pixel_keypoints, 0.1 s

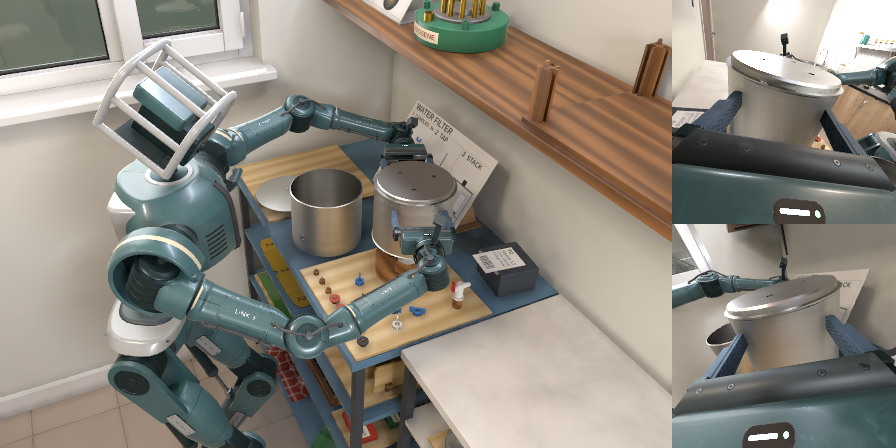R 198 -18 1481, -3 -58 81, 100 -1 3, 110. L 192 -131 1636, 4 59 -80, -100 1 -4, 110. Base. Camera 1108, 0 -81 -59

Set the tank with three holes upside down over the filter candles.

R586550526552504524605504524 L565414509548450510593449510
